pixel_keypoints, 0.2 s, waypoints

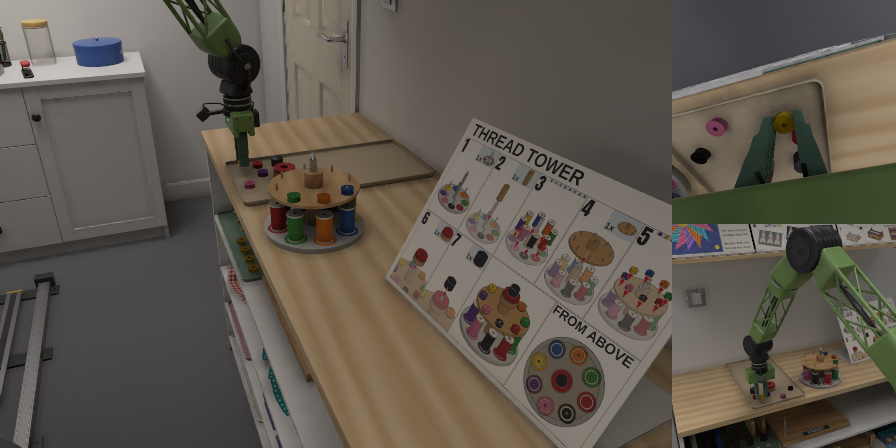R -223 -143 1354, 0 88 48, -35 -45 82, 24. Base. Camera 1369, 0 -88 -48

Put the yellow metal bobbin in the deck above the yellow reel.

R414332470419408479417404465 B500500500
